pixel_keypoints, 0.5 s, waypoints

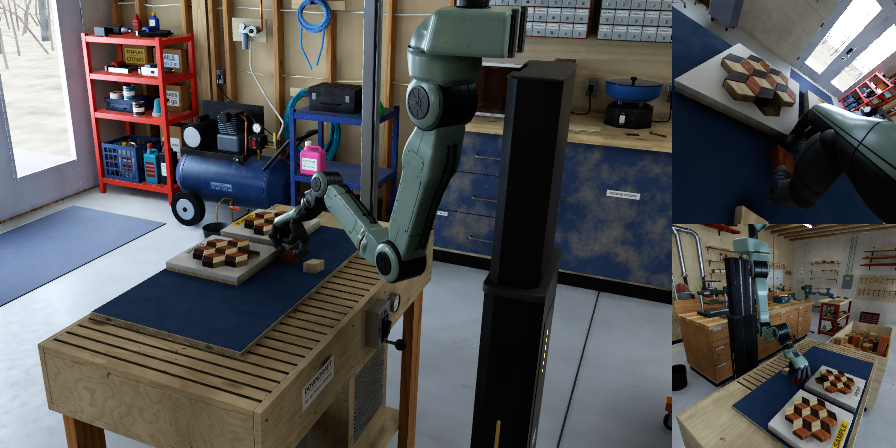R -133 87 1989, 0 94 35, -79 -22 57, 20, tips 22 29 128, 23 83 130, 8 52 89, -13 48 79. Base. Camera 827, 0 -93 -36

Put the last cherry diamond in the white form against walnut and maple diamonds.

R452485500457545502449541499t500505500i500494500m500500500r500500501 B500500500
